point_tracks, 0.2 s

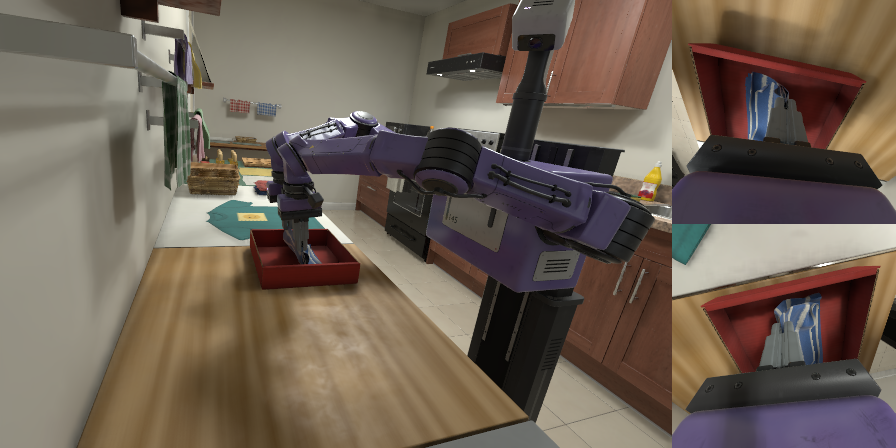R -136 1 977, 0 94 34, 95 -11 30, 4. L -84 49 836, 0 94 33, -95 11 -30, 3. Base. Camera 393, 11 -95 -30
0: (284.2, 181.4, 0.936)
1: (282.2, 223.8, 0.973)
2: (290.8, 222.9, 0.981)
10: (298.2, 195.1, 0.796)
11: (295.2, 244.1, 0.832)
12: (304.7, 242.9, 0.839)
base: (0.000, 0.000, 0.000)

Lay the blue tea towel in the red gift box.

0: (280.1, 189.3, 0.939)
1: (276.7, 231.3, 0.975)
2: (286.0, 230.4, 0.983)
10: (292.9, 204.3, 0.798)
11: (288.4, 252.8, 0.834)
12: (298.8, 251.6, 0.842)
